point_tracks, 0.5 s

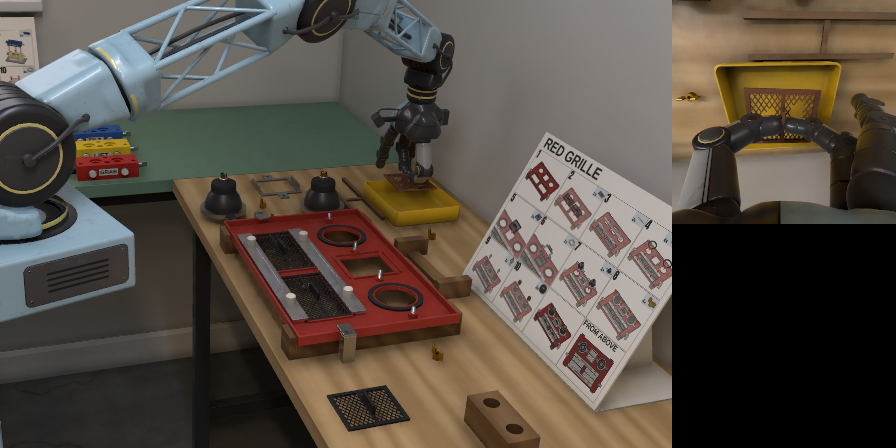R 154 -95 1939, -9 88 47, -30 -47 83, 0, tips 0 -14 157, 30 95 176, 0 9 160, -30 95 176. Camera 728, 6 -91 -41
0: (416.3, 124.3, 1.882)
1: (410.5, 179.7, 1.930)
2: (407.0, 175.5, 1.947)
3: (0.000, -0.014, 0.157)
4: (0.030, 0.095, 0.176)
5: (0.000, 0.009, 0.160)
6: (-0.030, 0.095, 0.176)

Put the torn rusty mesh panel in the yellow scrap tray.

0: (418.2, 123.2, 1.897)
1: (412.8, 178.0, 1.946)
2: (408.7, 173.9, 1.962)
3: (0.000, -0.012, 0.156)
5: (0.000, 0.003, 0.157)
